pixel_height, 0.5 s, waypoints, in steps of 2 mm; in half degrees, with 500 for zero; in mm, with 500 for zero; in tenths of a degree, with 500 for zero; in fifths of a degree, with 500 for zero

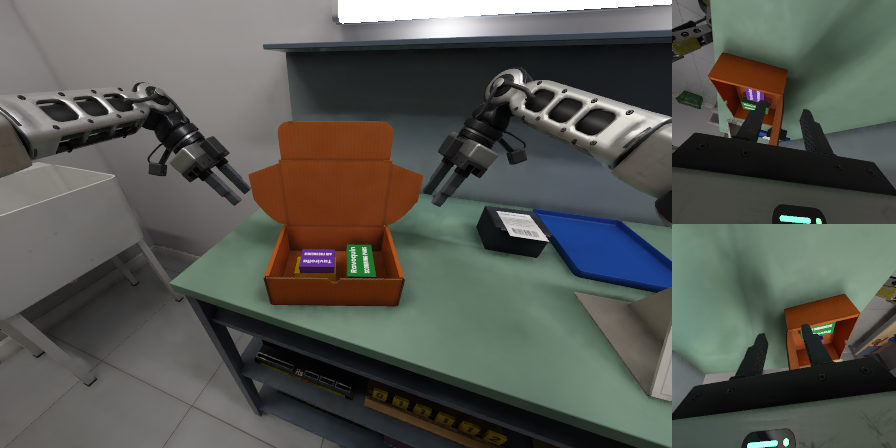R 215 222 441, -41 91 -2, -2 -3 -100, 48. L -214 223 448, 59 81 -4, 2 3 100, 48. Base. Head 1 34. Camera 1248, 0 56 83, 100 0 0

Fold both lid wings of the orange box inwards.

R412192513499500500482 L257192513499500500482 B500500500 E500500
